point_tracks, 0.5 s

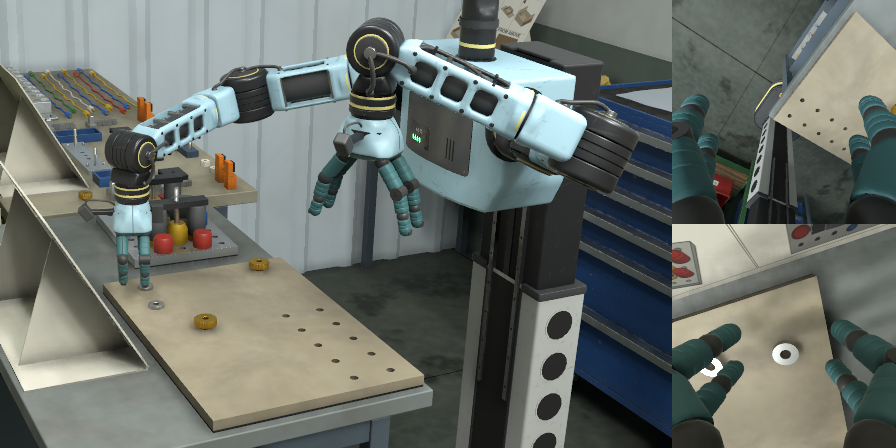R -357 83 1972, -5 94 34, -19 -35 92, 67, tips 18 -39 124, 19 44 129, -19 44 129, -19 -43 128. L 40 -16 1485, -5 94 35, -88 -20 42, 112, tips 19 66 131, 19 -66 131, -19 -66 131, -19 66 131. Base. Camera 831, 5 -94 -35
0: (131.2, 206.2, 1.930)
1: (133.0, 280.1, 1.932)
2: (131.7, 261.1, 2.012)
3: (0.018, -0.039, 0.124)
4: (0.019, 0.044, 0.129)
5: (-0.019, 0.044, 0.129)
6: (-0.019, -0.043, 0.128)
10: (370.2, 123.4, 1.443)
11: (321.2, 201.3, 1.513)
12: (410.1, 221.0, 1.457)
13: (0.019, 0.066, 0.131)
14: (0.019, -0.066, 0.131)
15: (-0.019, -0.066, 0.131)
16: (-0.019, 0.066, 0.131)
base: (0.000, 0.000, 0.000)

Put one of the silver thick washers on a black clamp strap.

0: (132.3, 220.9, 1.942)
1: (134.1, 290.9, 1.957)
2: (132.9, 278.2, 2.009)
3: (0.019, -0.026, 0.111)
4: (0.019, 0.026, 0.111)
5: (-0.019, 0.027, 0.111)
6: (-0.019, -0.026, 0.111)
10: (370.1, 123.4, 1.443)
11: (321.2, 201.4, 1.513)
12: (410.1, 221.0, 1.457)
